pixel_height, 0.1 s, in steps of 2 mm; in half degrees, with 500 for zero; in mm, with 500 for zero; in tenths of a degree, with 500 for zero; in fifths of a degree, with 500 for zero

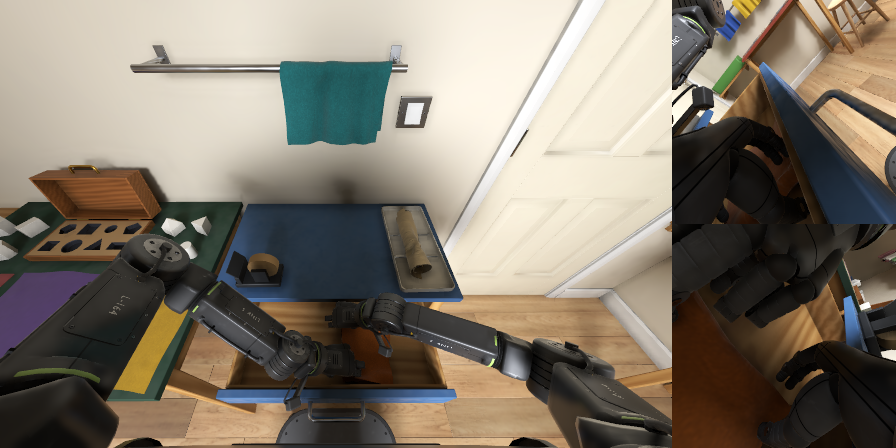R 21 662 246, 0 95 33, -100 0 0, 44, tips 13 11 104, 20 67 106, 5 68 105, -8 34 56, -18 33 50. L 22 663 125, 13 99 9, -99 13 0, 44, tips 13 -11 104, 20 -68 106, 5 -68 105, -8 -33 55, -18 -33 50. Base. Head 0 46. Camera 1384, 0 72 69, 100 0 0

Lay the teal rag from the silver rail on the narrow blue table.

R342318369t500500500i500500500m500501500r500500499l500500499 L343368369500500500501t500500500i500500500m500500501r500499500l500500500 B500500500
